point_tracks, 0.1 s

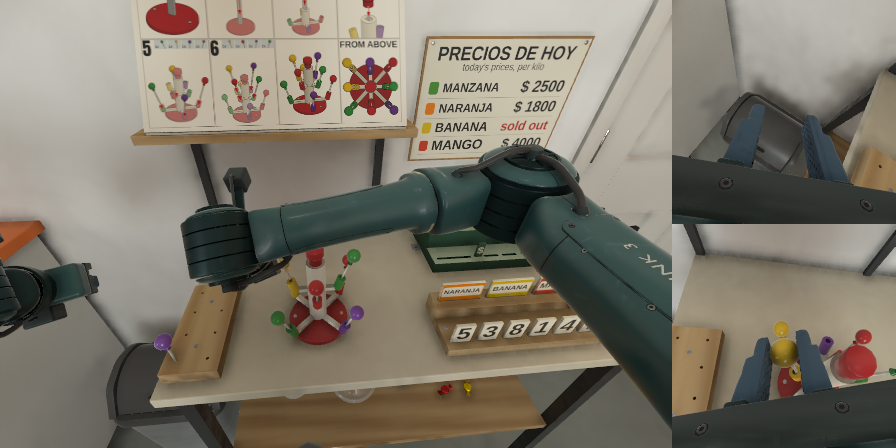R -108 40 467, -1 10 100, 92 -39 5, 24. L -440 106 470, -35 14 93, 89 -26 37, 37. Base. Head -5 35. Camera 495, 0 -82 -58
0: (249.4, 245.6, 0.347)
1: (258.4, 251.8, 0.466)
2: (282.7, 241.5, 0.468)
10: (25.1, 292.3, 0.359)
11: (94.0, 280.2, 0.481)
12: (52.3, 292.0, 0.459)
base: (0.000, 0.000, 0.000)
head: (-0.083, 0.614)

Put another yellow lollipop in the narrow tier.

0: (249.6, 249.3, 0.351)
1: (260.3, 254.0, 0.469)
2: (281.6, 244.8, 0.471)
10: (25.1, 292.3, 0.359)
11: (94.1, 280.2, 0.481)
12: (52.3, 291.9, 0.460)
